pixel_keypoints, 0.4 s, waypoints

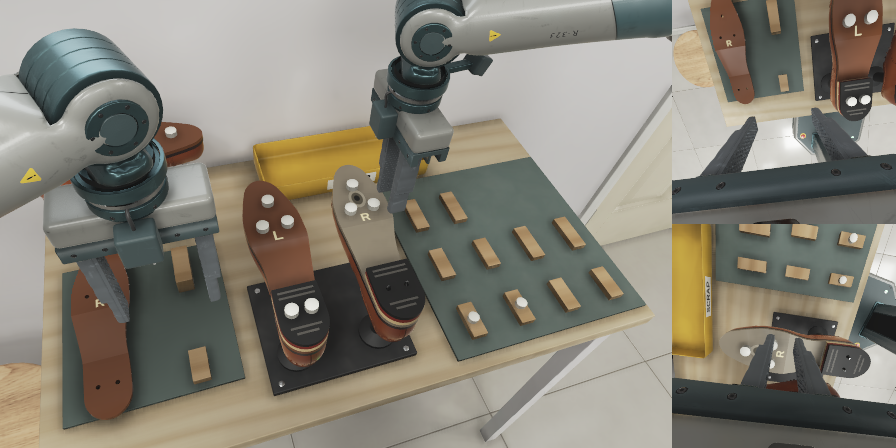R 79 -43 713, -7 63 77, 31 75 -58, 30. L -180 78 535, -7 62 78, 95 -20 25, 83. Base. Camera 736, 7 -62 -78

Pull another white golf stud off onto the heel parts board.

R550369540532443534544479536 L307503499 B500500500
